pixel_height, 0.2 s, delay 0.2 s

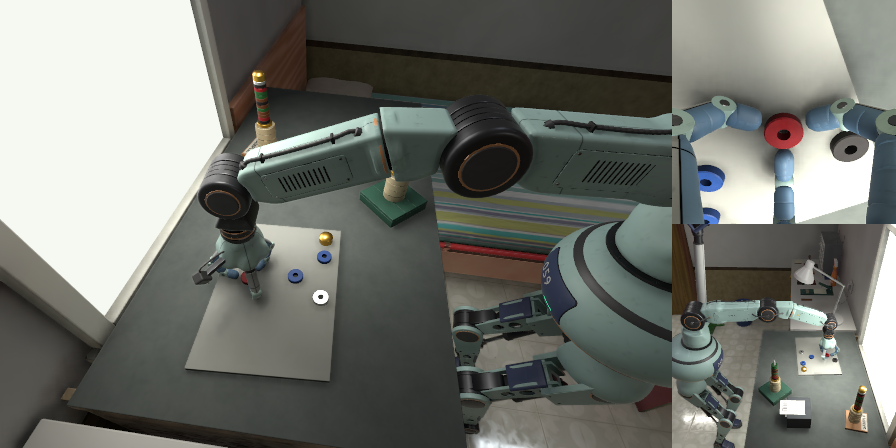R -150 565 354, -3 100 0, -45 -2 90, 40, tips 0 -29 132, 24 14 132, -24 14 132. Base. Camera 573, 4 74 67, 100 -5 0

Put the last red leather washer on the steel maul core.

R248278006500500500489t500505501i495496500m505497500 B500500500
